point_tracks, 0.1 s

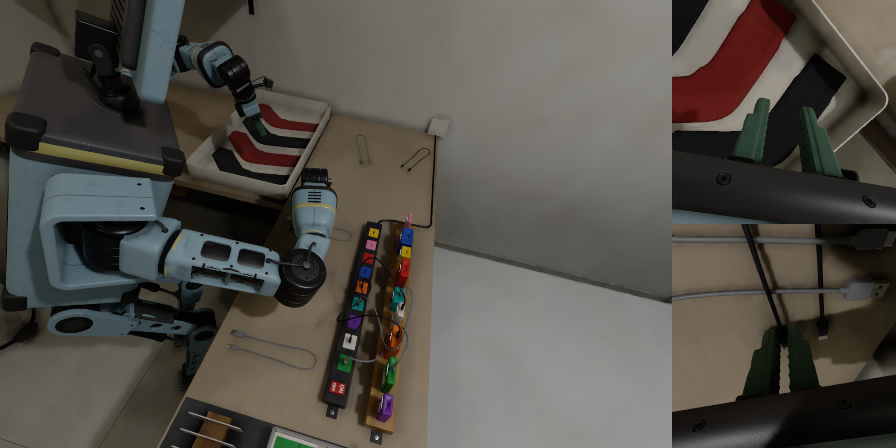R -78 -39 1042, -9 38 92, -100 -5 -8, 9. L -256 -325 1077, 20 57 80, 35 72 -60, 26. Base. Camera 767, 9 -67 -73
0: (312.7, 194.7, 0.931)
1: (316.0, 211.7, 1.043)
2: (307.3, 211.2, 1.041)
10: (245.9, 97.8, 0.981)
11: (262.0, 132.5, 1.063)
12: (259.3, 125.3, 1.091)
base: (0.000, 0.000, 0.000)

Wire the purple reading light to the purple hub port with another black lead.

0: (313.1, 189.5, 0.911)
1: (314.4, 208.1, 1.021)
2: (308.2, 208.0, 1.019)
10: (245.8, 97.8, 0.981)
11: (262.0, 132.5, 1.063)
12: (259.2, 125.3, 1.090)
